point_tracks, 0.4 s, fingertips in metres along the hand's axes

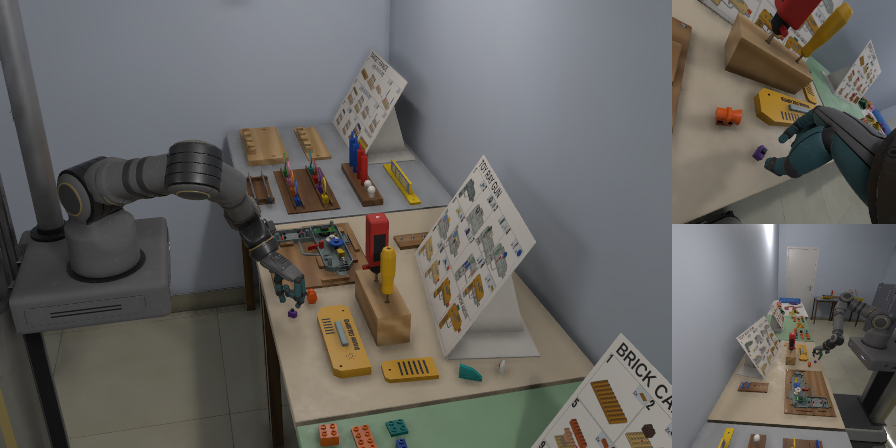R -98 165 1536, 1 89 46, 84 25 -48, 16, tips 13 19 105, 13 59 105, 5 36 62. Base. Camera 901, -1 -89 -46
0: (287.4, 251.2, 1.481)
1: (282.8, 297.3, 1.545)
2: (296.3, 302.3, 1.528)
3 thumb: (0.013, 0.019, 0.105)
4 index: (0.013, 0.059, 0.105)
5 middle: (0.005, 0.036, 0.062)
base: (0.000, 0.000, 0.000)

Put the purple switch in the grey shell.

0: (289.3, 262.1, 1.500)
1: (286.2, 307.8, 1.562)
2: (296.7, 311.7, 1.549)
3 thumb: (0.013, 0.026, 0.105)
4 index: (0.013, 0.054, 0.106)
